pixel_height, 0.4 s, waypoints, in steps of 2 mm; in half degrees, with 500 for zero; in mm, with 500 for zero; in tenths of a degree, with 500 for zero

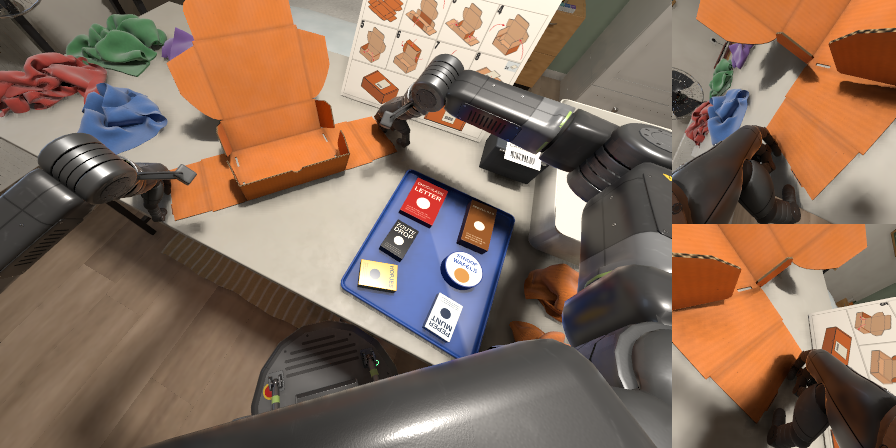R 170 465 518, 23 97 3, -55 10 83, 27, tips 16 18 107, 16 76 108, 6 44 74, -10 40 66, -21 39 60. L -357 465 292, -18 97 -14, 22 -10 -97, 27, tips 16 -17 107, 16 -76 108, 6 -44 75, -10 -40 66, -22 -39 60. Base. Camera 1245, 3 88 47, 100 -4 0

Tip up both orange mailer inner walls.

R389139389494499513501t500500500i500502501m500500499r500500499l501500500 L168203389505501487502t500500500i500497500m500500500r500500500l500500500 B500500500
